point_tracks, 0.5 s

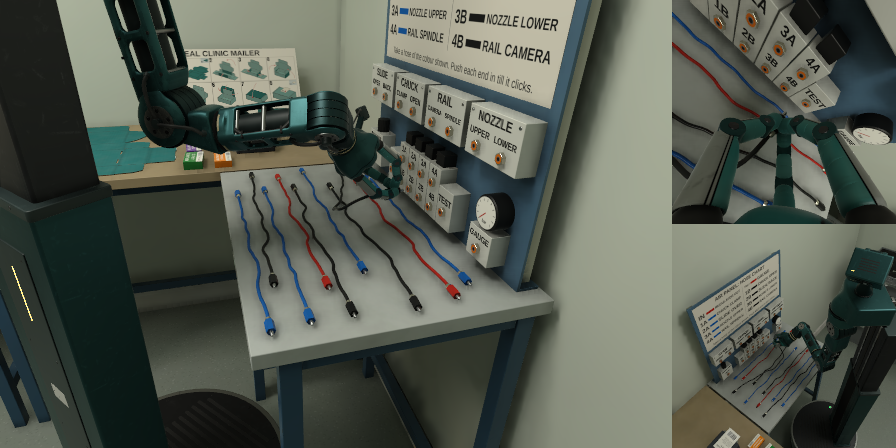R 112 -76 874, 69 47 55, 48 28 -83, 0, tips 0 -11 151, 0 0 147, -10 6 152. Base. Camera 444, 2 -89 -46
0: (351.1, 149.9, 0.808)
1: (389.5, 182.9, 0.882)
2: (395.5, 185.0, 0.866)
3: (0.000, -0.011, 0.151)
4: (0.000, 0.000, 0.147)
5: (-0.010, 0.006, 0.152)
base: (0.000, 0.000, 0.000)

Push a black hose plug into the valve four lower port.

0: (373.1, 171.1, 0.847)
1: (402.0, 197.7, 0.938)
2: (417.8, 203.2, 0.898)
3: (0.000, 0.015, 0.134)
4: (-0.024, -0.014, 0.125)
5: (0.022, -0.012, 0.123)
